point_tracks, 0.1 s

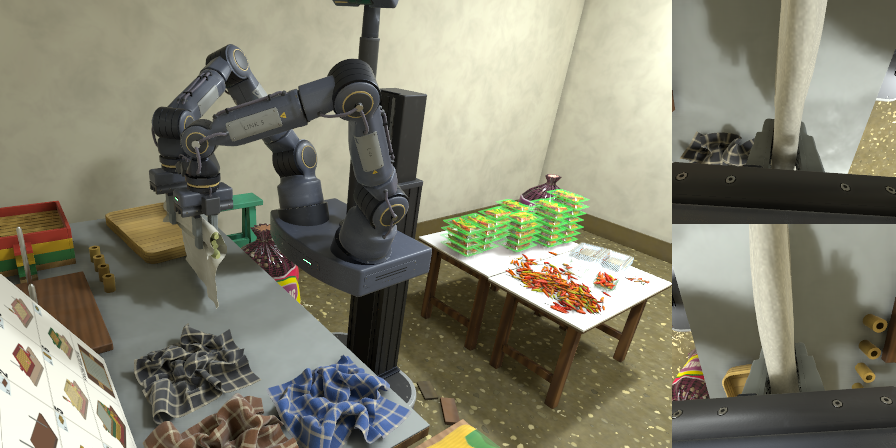R -372 -16 1123, -7 92 39, -79 19 -59, 22. L -281 37 1017, -7 92 39, 79 -19 59, 19. Base. Camera 1390, 7 -92 -39
0: (175.4, 167.8, 1.076)
1: (187.2, 214.8, 1.135)
2: (169.8, 218.0, 1.111)
10: (202.4, 187.4, 0.970)
11: (213.3, 238.3, 1.028)
12: (195.9, 242.2, 1.005)
base: (0.000, 0.000, 0.000)

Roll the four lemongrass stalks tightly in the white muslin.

0: (163.1, 168.6, 1.060)
1: (174.3, 216.5, 1.117)
2: (159.0, 219.3, 1.096)
10: (189.7, 188.6, 0.954)
11: (200.3, 240.5, 1.010)
12: (184.5, 244.0, 0.990)
